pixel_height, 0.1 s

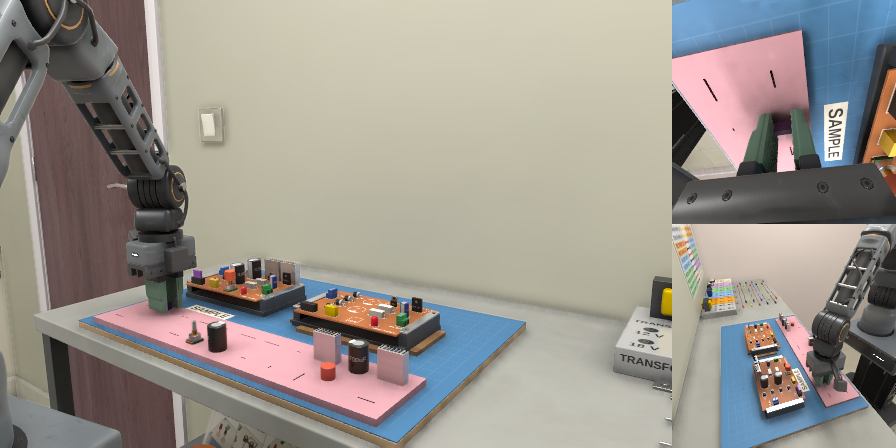R -285 267 835, 0 100 -1, 60 1 80, 18. Base. Camera 306, 0 17 99, 100 1 0

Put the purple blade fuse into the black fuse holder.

R164292053501500500482 B500500500
